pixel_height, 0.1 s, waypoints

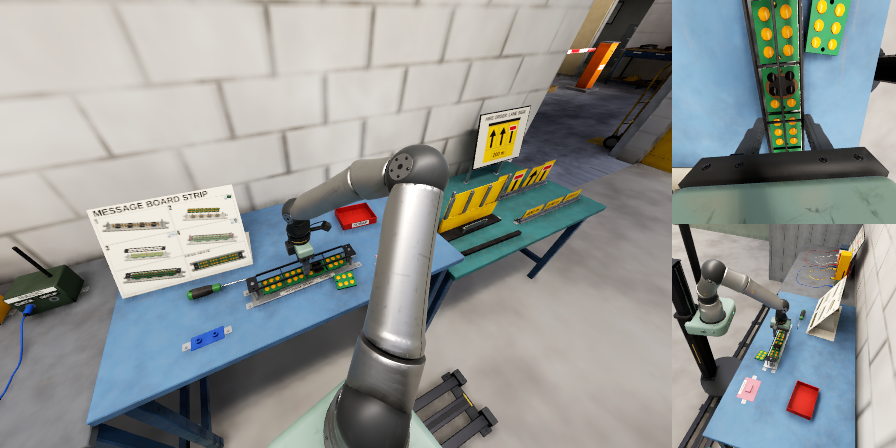R -110 633 522, 0 100 0, 43 0 -90, 55. Base. Camera 712, 0 66 75, 100 0 0

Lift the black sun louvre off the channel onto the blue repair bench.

R302263081500501499490 B500500500
